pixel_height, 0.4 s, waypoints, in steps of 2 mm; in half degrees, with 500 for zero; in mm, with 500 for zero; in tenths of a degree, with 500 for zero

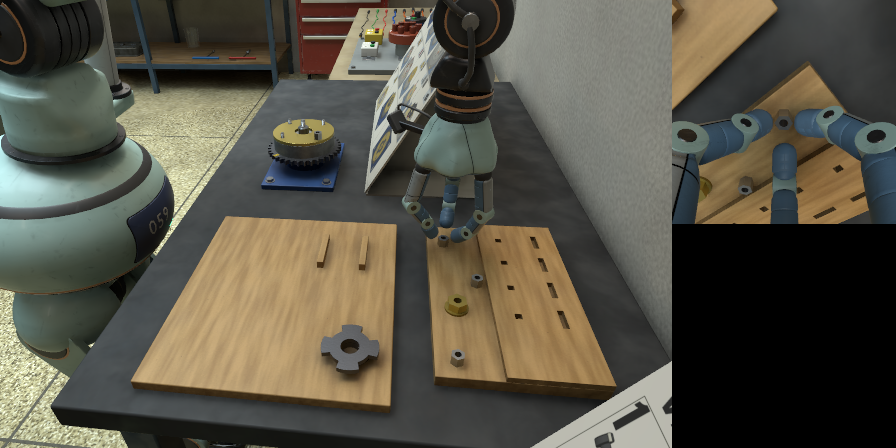R 130 342 489, -1 100 0, 97 1 23, 19, tips 0 -18 146, 15 8 146, -15 9 147. Base. Camera 1246, -2 57 82, 100 3 0

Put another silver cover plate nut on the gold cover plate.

R444234445500500500491t500505500i496498500m504497500 B500500500
